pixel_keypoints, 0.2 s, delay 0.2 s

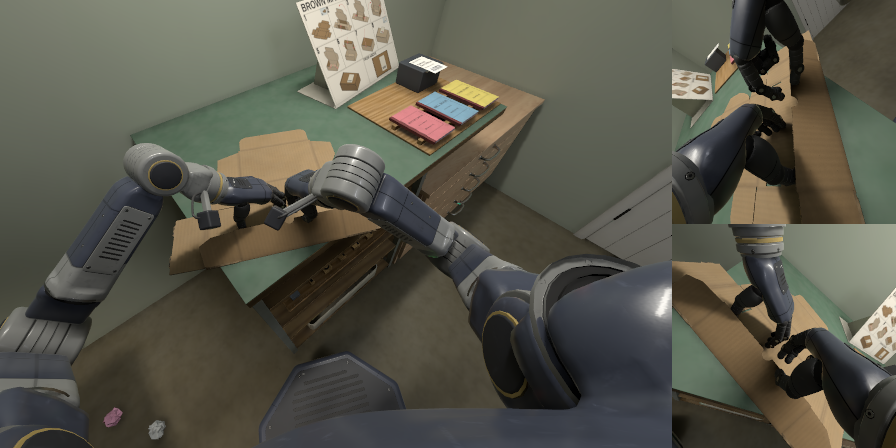R -67 -21 533, -5 52 85, -58 -71 40, 18, tips 17 40 120, 24 72 125, 6 73 125, -10 40 66, -22 39 60. L -164 -7 571, 0 57 82, -82 47 -33, 73, tips 16 -3 124, 20 -91 125, 4 -91 125, -12 -91 121, -27 -92 108. Base. Head -14 54. Camera 1297, 0 -58 -81

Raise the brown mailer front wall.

R451456450461522455455496467t499492502m500500500r499500500l500500500 L415446521412513519445487514t499498500i500500500m502498502r500500500l500500500 B500500500 E501500
